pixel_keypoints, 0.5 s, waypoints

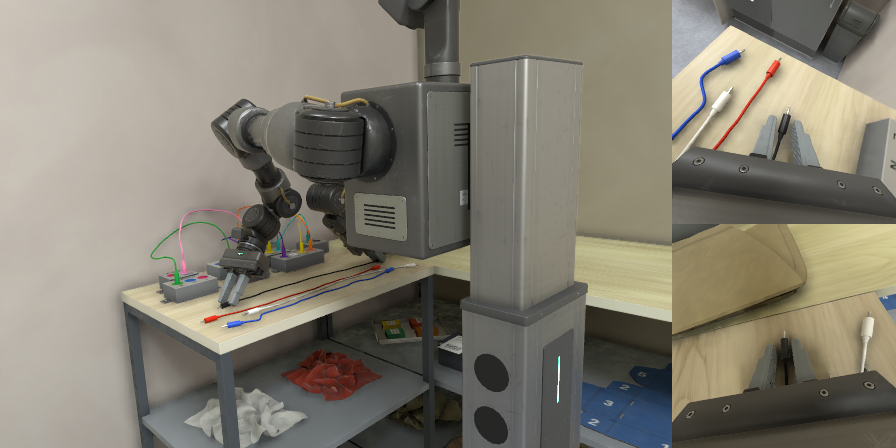R 123 99 1468, 55 58 60, 68 10 -73, 22. L -247 174 1150, -30 85 -44, -87 -5 50, 22. Base. Camera 380, -5 -98 -18

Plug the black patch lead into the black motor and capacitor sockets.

R519514500538548495543550506 L412544500390611496396613505 B500500500
